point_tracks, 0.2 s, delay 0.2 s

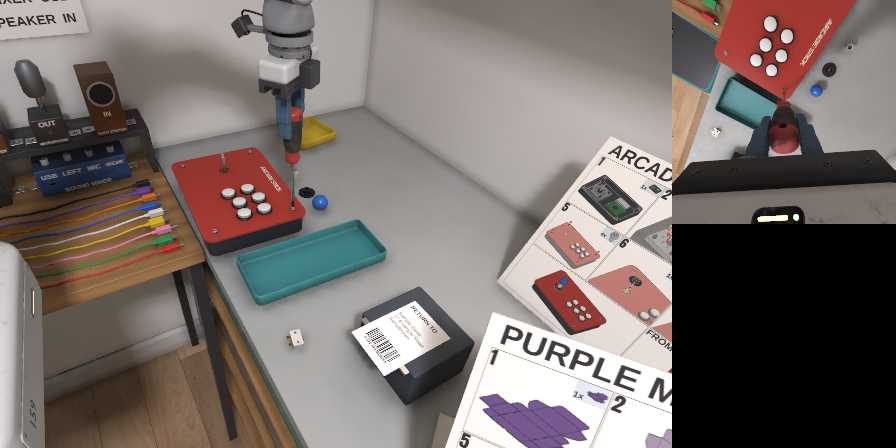R -76 -165 707, -5 77 64, 40 -57 72, 31. Base. Camera 554, 6 -77 -63
0: (288.8, 52.0, 0.630)
1: (282.7, 131.3, 0.688)
2: (297.1, 119.2, 0.725)
base: (0.000, 0.000, 0.000)

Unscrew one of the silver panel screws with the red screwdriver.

0: (288.6, 55.8, 0.633)
1: (279.8, 131.3, 0.700)
2: (300.2, 124.9, 0.721)
